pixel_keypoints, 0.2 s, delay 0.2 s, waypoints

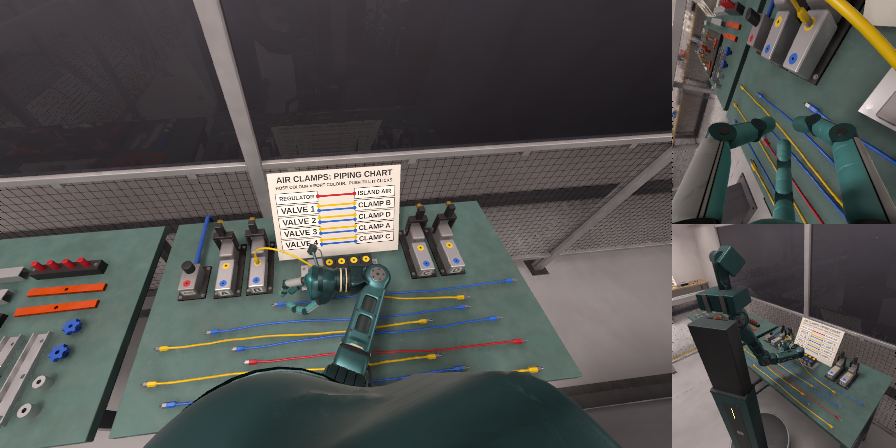R -127 196 734, -79 39 47, 61 49 62, 25, tips 0 -21 152, 18 10 152, -19 11 153. Base. Head -34 51. Camera 807, 0 -63 -78

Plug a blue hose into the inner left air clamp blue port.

R486592527449607529459614521t500500499i500500500m499500500 B500500500
